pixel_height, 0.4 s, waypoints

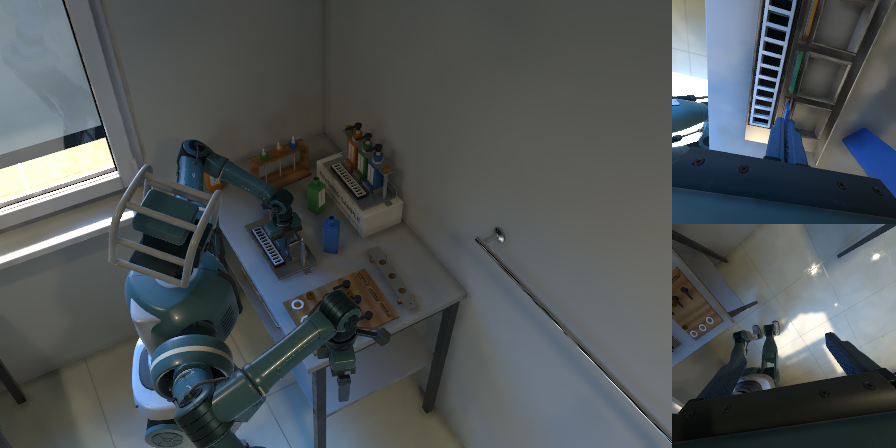R 17 1168 702, 0 100 0, 16 0 -99, 110. L -153 1577 1412, 0 100 0, 87 0 49, 3. Base. Camera 1640, 1 72 69, 100 -1 0

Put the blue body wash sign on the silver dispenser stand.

L284247055500500500497
